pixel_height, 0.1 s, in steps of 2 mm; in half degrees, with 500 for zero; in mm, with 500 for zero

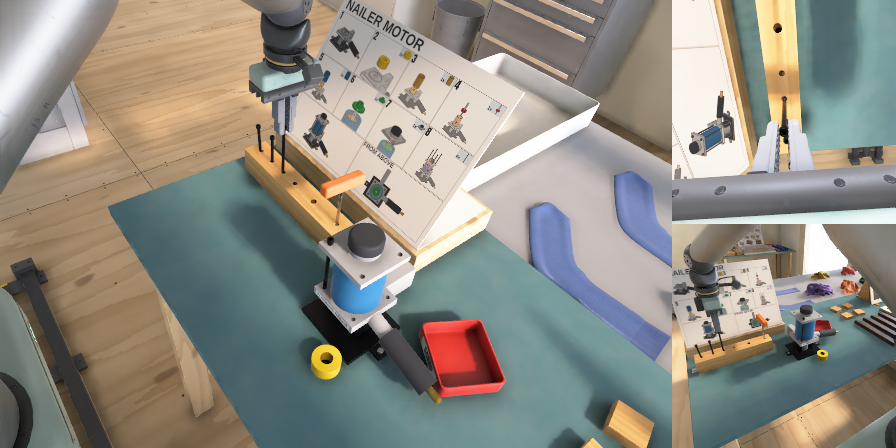R -49 492 730, 0 100 1, -79 1 -62, 9. Camera 1474, 7 71 70, 100 -9 0

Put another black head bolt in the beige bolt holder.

R283129486500500500492
